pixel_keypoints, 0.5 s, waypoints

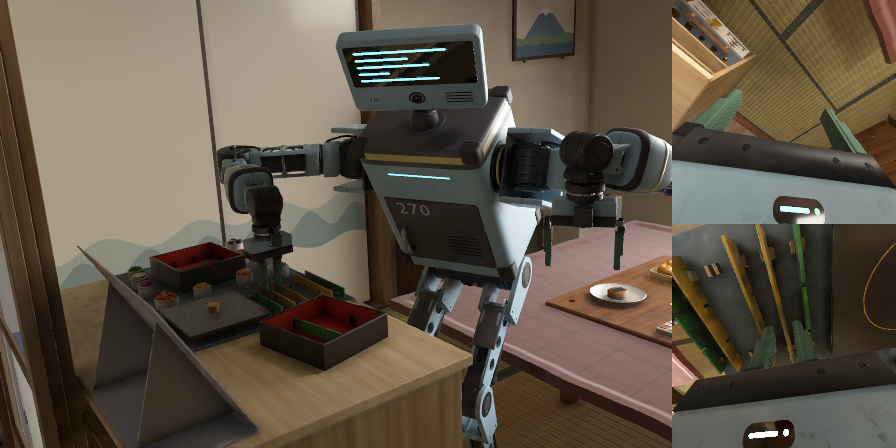R -158 146 1639, 6 96 27, -82 20 -53, 26. L 465 70 1261, 6 96 26, 93 4 -37, 110. Base. Camera 613, -6 -96 -26

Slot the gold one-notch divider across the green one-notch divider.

R432530505444596504428603504 L745461500 B500500500
